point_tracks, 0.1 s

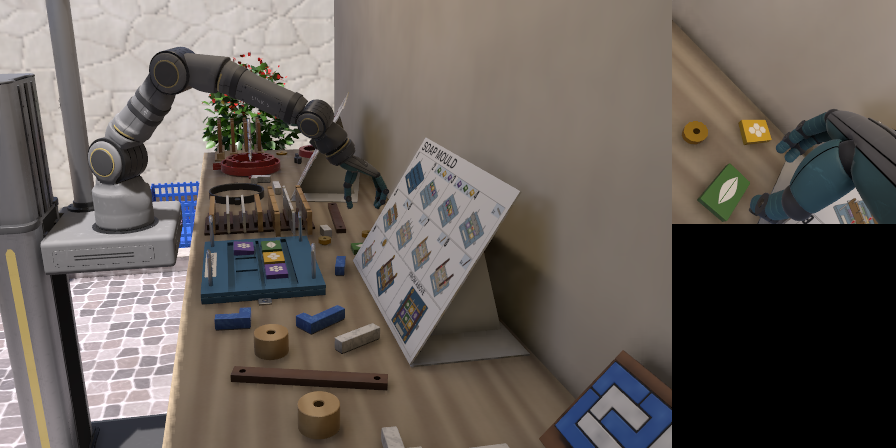R 60 -46 1325, 0 95 32, 99 -5 15, 47, tips 13 10 105, 18 69 106, 4 69 106. Base. Camera 490, 0 -95 -32
0: (363.5, 147.9, 1.287)
1: (347.6, 202.7, 1.320)
2: (377.4, 201.3, 1.330)
3: (0.013, 0.010, 0.105)
4: (0.018, 0.069, 0.106)
5: (0.004, 0.069, 0.106)
base: (0.000, 0.000, 0.000)

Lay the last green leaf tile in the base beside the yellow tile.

0: (363.8, 163.1, 1.298)
1: (344.3, 217.3, 1.330)
2: (381.3, 215.5, 1.343)
3: (0.013, 0.001, 0.105)
4: (0.018, 0.078, 0.106)
5: (0.004, 0.077, 0.106)
